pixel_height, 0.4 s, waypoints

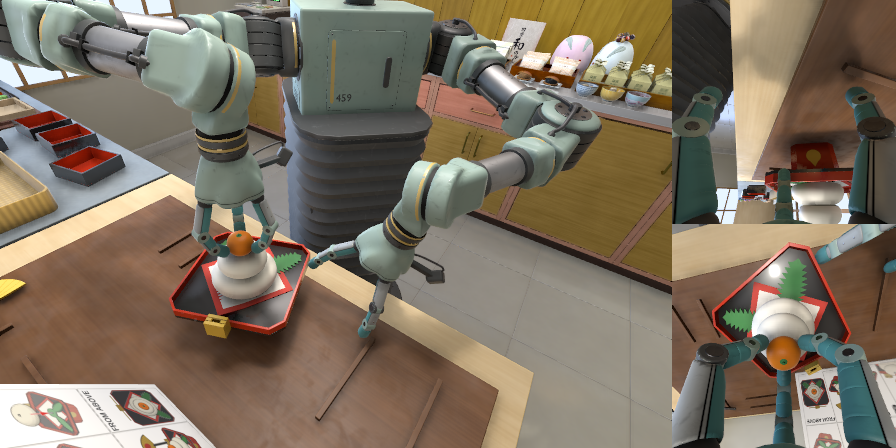R -130 348 379, 0 100 -1, 23 -1 -97, 39, tips 0 -28 146, 24 13 147, -23 14 146. L 57 457 389, -35 93 12, 17 18 -97, 142, tips 0 82 147, 71 -41 147, -71 -41 147. Base. Camera 515, 3 63 78, 100 -5 0

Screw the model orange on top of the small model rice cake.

R239240166500500500480t500527487i468482480m530482481 L353285058500500500500t500500500m499500500 B500500500
